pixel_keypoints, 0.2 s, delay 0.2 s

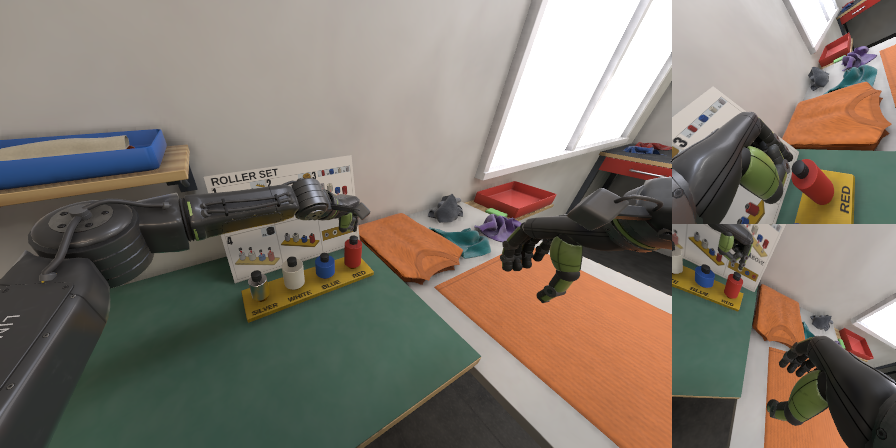R 300 84 365, 0 86 52, -8 -51 85, 49, tips 14 15 124, 21 79 125, 4 79 125, -13 80 122, -28 81 110. L 47 12 633, 21 67 71, -43 72 -54, 0, tips 21 -44 80, 17 -49 125, 6 -44 75, -10 -40 67, -23 -38 60. Base. Head 0 32. Camera 494, 0 -85 -52

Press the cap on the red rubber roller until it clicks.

R728478500708606494672556505t500500500i500500500m500500500r500500500l500500500 L508462511t500500500i500501500m499500500r500499500l500500500 B500500500 E501500
